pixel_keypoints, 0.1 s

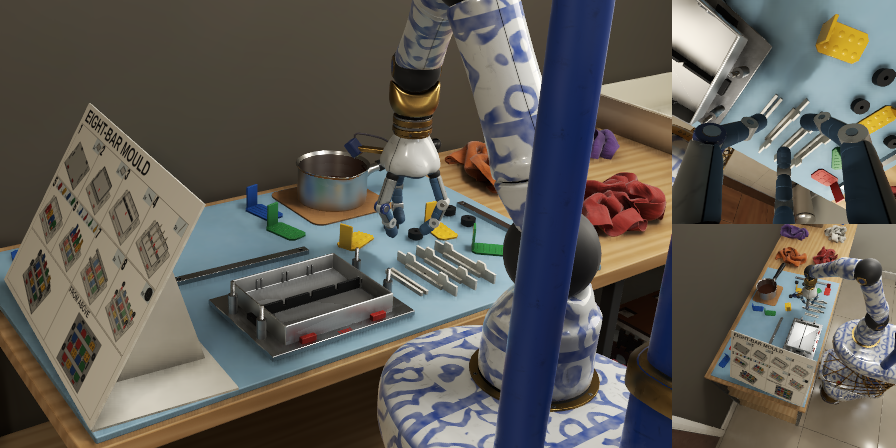R 110 -1 1475, -3 91 41, 72 -27 64, 44, tips 0 -30 146, 26 15 147, -26 15 146. Base. Camera 701, 4 -91 -41

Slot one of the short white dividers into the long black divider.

R583396513563508515594494510t500500500i499500500m500500500 B500500500
